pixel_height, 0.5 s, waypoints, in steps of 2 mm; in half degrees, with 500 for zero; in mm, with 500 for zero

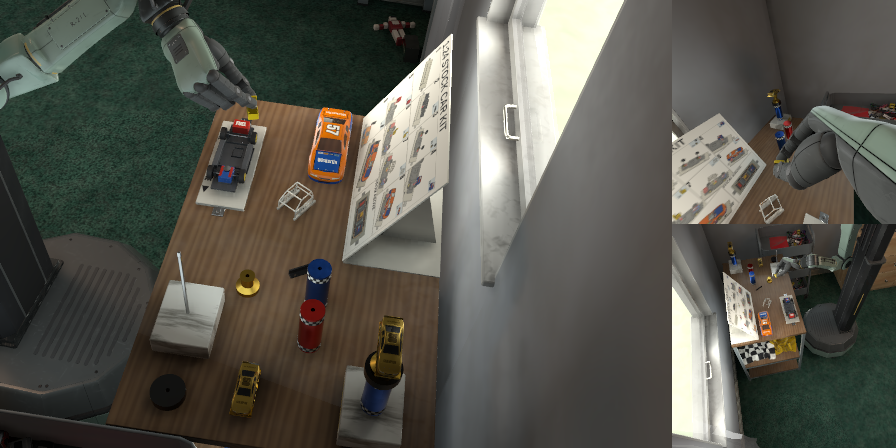R -85 788 919, 72 70 3, 5 -1 -100, 0, tips 19 46 148, 22 65 150, 8 54 76, -13 51 68. Camera 1850, 7 77 63, 100 -9 0

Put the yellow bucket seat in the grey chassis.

R238107486500517501500t502512496i502489496m500500500r500500500
